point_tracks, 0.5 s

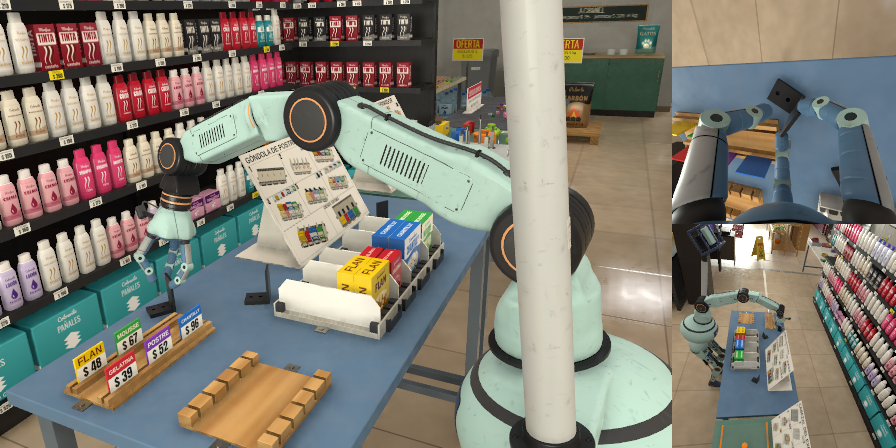R -351 109 1150, -21 96 21, 84 7 55, 37, tips 0 -24 144, 26 11 145, -25 11 145. Base. Camera 565, -3 -94 -35
0: (172.2, 220.3, 1.125)
1: (149.3, 276.2, 1.134)
2: (177.2, 276.6, 1.165)
3: (0.000, -0.024, 0.144)
4: (0.026, 0.011, 0.145)
5: (-0.025, 0.011, 0.145)
base: (0.000, 0.000, 0.000)

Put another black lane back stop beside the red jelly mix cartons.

0: (174.3, 211.6, 1.122)
1: (155.4, 267.8, 1.135)
2: (175.2, 268.2, 1.157)
3: (0.000, -0.022, 0.143)
4: (0.015, 0.008, 0.142)
5: (-0.015, 0.009, 0.142)
